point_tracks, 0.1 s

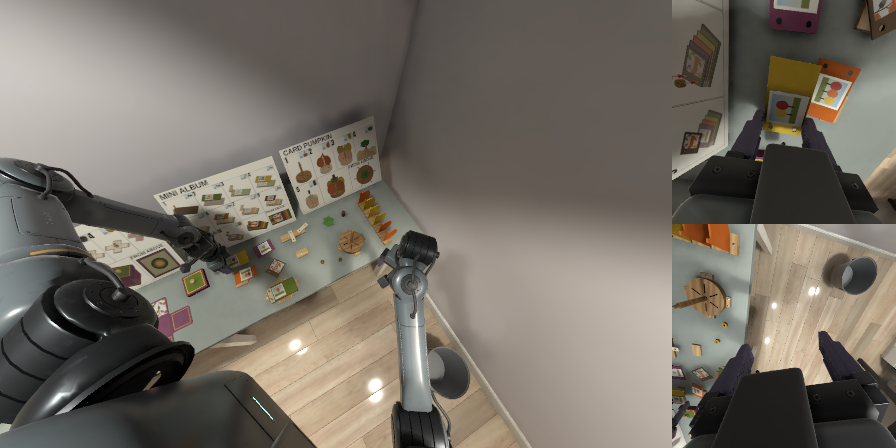R 183 147 705, 0 44 90, 79 55 -27, 94. L -427 156 897, 0 45 90, 46 79 -40, 55. Base. Camera 923, 0 -44 -90
0: (405.5, 259.3, 0.597)
1: (379.2, 260.0, 0.720)
2: (411.1, 282.7, 0.689)
10: (210.5, 252.8, 0.790)
11: (228.2, 271.4, 0.882)
12: (222.9, 254.7, 0.912)
base: (0.000, 0.000, 0.000)

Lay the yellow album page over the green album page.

0: (405.6, 259.3, 0.597)
1: (379.2, 260.0, 0.720)
2: (411.1, 282.7, 0.689)
10: (220.0, 258.8, 0.771)
11: (236.6, 275.8, 0.865)
12: (231.8, 261.1, 0.891)
